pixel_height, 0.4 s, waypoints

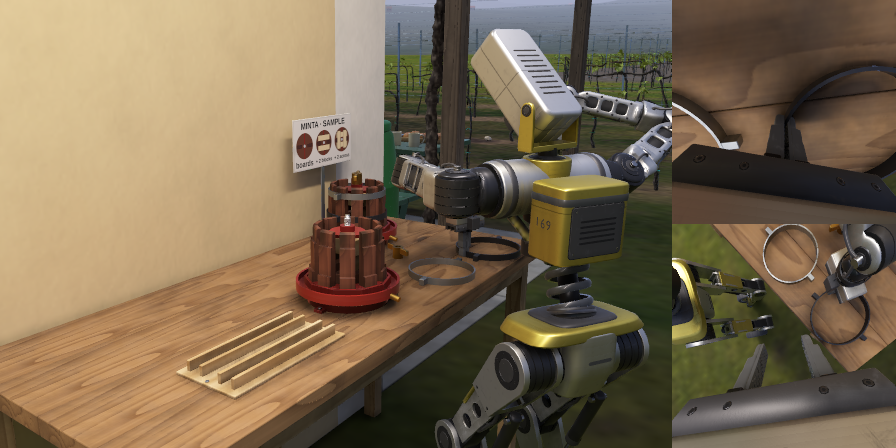R 542 326 1738, -29 95 -12, -38 -1 92, 48. L 374 582 1850, 1 100 0, 84 -1 54, 2. Base. Camera 598, 0 26 97, 100 1 0

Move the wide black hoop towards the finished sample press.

R537172272 L463251014501500499498 B500500500
